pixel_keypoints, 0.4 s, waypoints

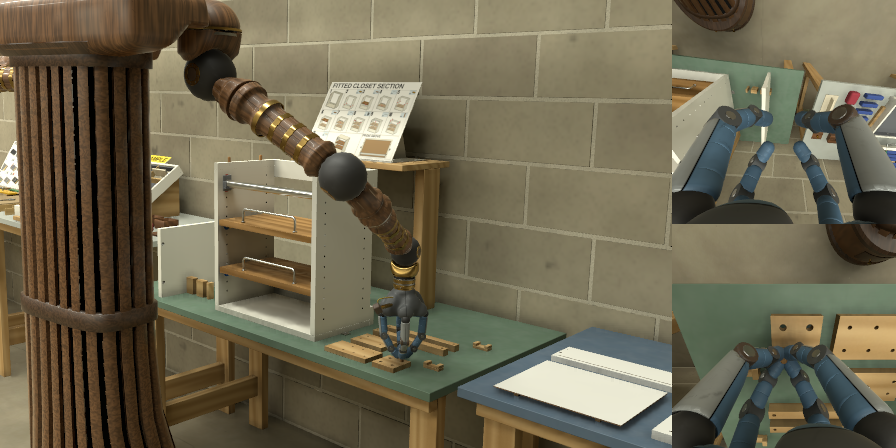R 179 348 2099, -2 99 17, -3 -17 99, 3, tips 0 -11 177, 11 0 179, 0 11 178, -12 0 178. L -744 -347 2647, 10 94 32, -98 14 -11, 50, tips 0 35 178, 35 0 179, 0 -35 178, -35 0 178. Base. Camera 726, 2 -99 -16

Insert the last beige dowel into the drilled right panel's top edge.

R567613498565678500565675496t500522485i466501475m500467476r531500477 L277296500272350500295346500t500500500i500500500m500500500r500501500 B500500500
